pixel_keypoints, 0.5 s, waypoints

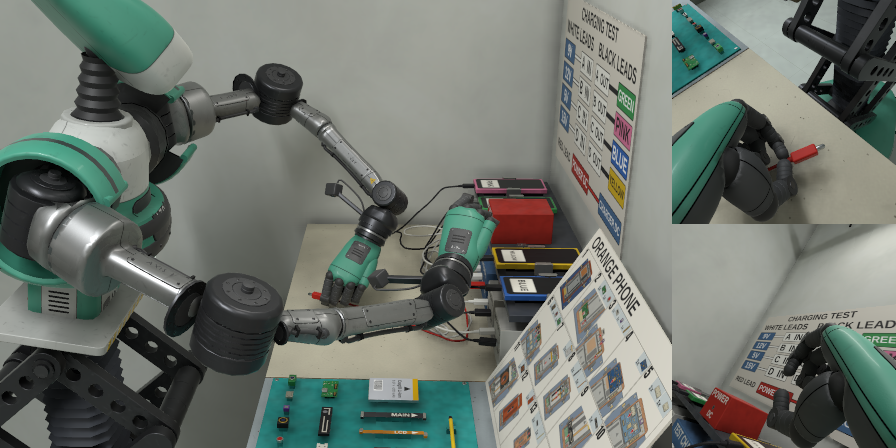R 218 4 1362, 38 -4 92, 14 -99 -10, 7, tips 17 31 106, 18 63 107, 6 43 74, -10 40 66, -21 39 60. L -12 144 1547, -29 79 55, 39 -43 82, 0, tips 17 -38 107, 19 -53 109, 6 -43 68, -10 -40 60, -21 -40 54. Base. Camera 714, -2 -93 -36

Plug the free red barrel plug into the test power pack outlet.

R613508500i500499500m500500501r500499500l500500500 L520490494516560500507565505t503479486i505520484m500500496r500499496l500499498 B500500500
